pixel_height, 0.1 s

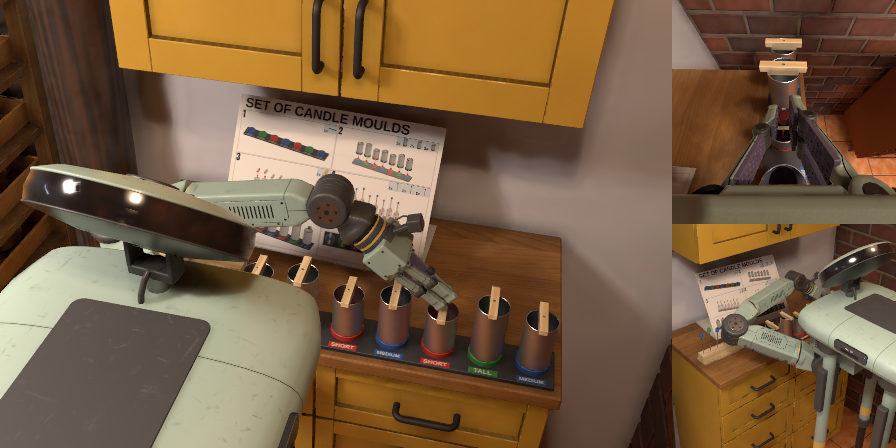R 201 881 988, 77 61 -19, -23 -1 -97, 12. Camera 1017, 2 60 80, 100 -3 0

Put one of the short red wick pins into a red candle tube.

R441291137500500500494
